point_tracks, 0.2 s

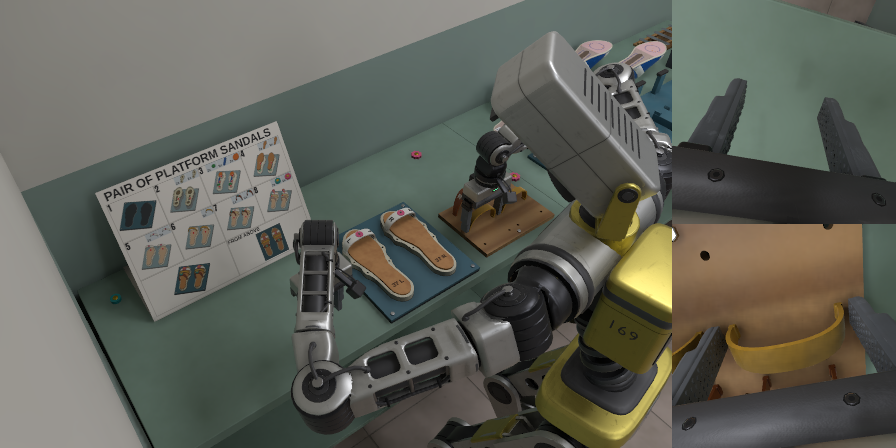R 353 -15 1477, 3 72 69, -82 41 -39, 95. L -25 172 1198, 2 72 70, -81 43 -41, 56. Base. Camera 1060, -3 -71 -70
0: (487.4, 178.7, 1.394)
1: (497.4, 207.3, 1.500)
2: (462.9, 226.6, 1.455)
10: (320.1, 270.3, 1.114)
11: (306.5, 320.2, 1.183)
12: (338.1, 301.3, 1.214)
base: (0.000, 0.000, 0.000)

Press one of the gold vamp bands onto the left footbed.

0: (487.6, 178.6, 1.393)
1: (497.5, 207.2, 1.499)
2: (462.9, 226.5, 1.454)
10: (320.1, 270.4, 1.114)
11: (306.5, 320.3, 1.183)
12: (338.1, 301.4, 1.214)
